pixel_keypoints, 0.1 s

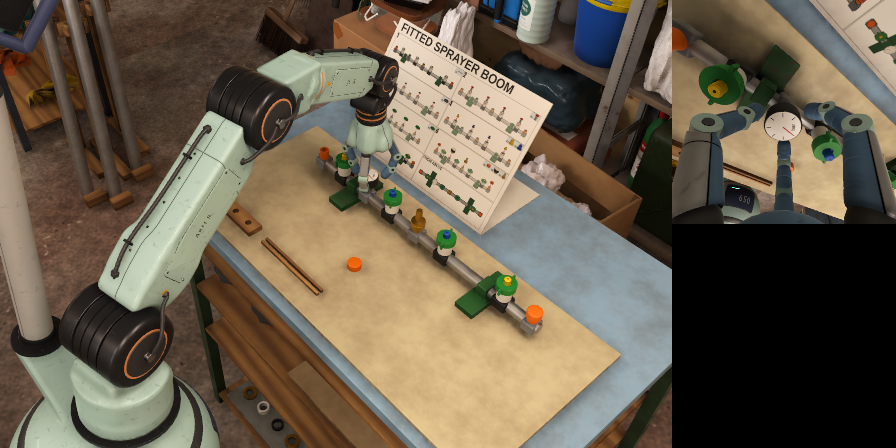R 67 -99 1525, 0 71 71, 73 49 -49, 53, tips 0 -34 146, 30 17 147, -29 17 146. Base. Camera 1104, 0 -70 -71

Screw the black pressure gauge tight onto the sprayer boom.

R533358500514421494550432506t500499500i500500500m500500500
